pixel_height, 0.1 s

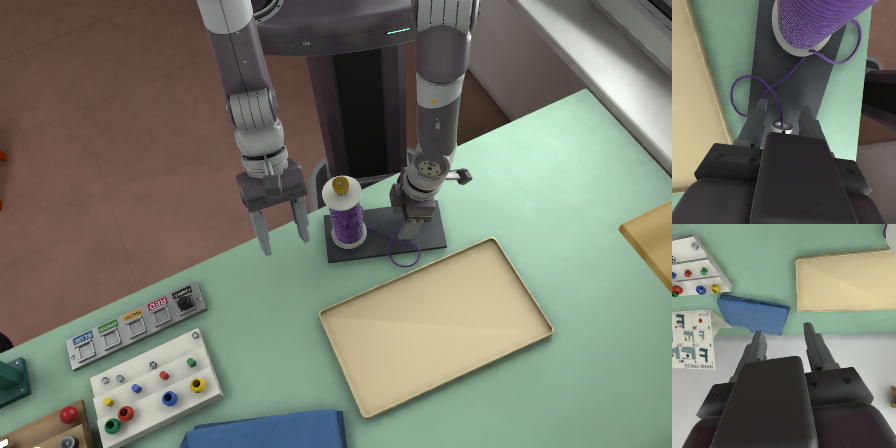R -174 842 457, 8 84 -53, 90 17 40, 55. L 23 1051 596, -24 97 -3, -11 0 99, 48. Base. Camera 1089, -9 87 49, 99 11 0

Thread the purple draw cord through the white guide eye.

R284238247500500500500 L408220038 B500500500
